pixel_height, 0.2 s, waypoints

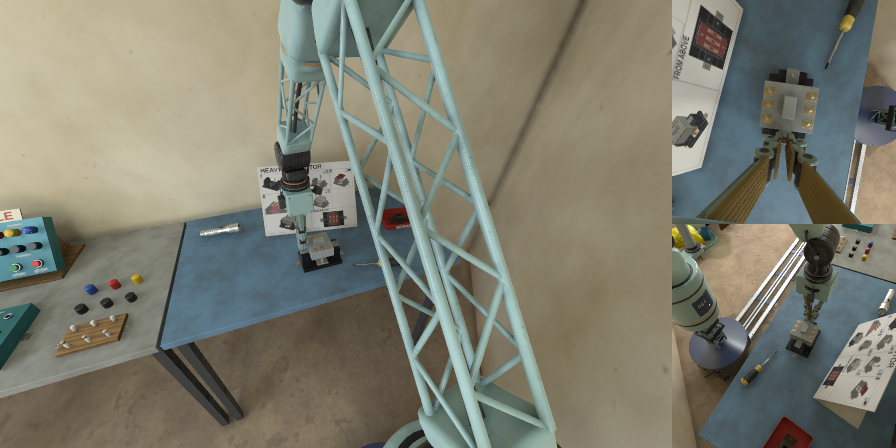R -126 618 684, 0 100 0, 32 0 -95, 7. Base. Head -20 38. Camera 725, 0 61 79, 100 0 0

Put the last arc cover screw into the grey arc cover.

R301243100500500500493
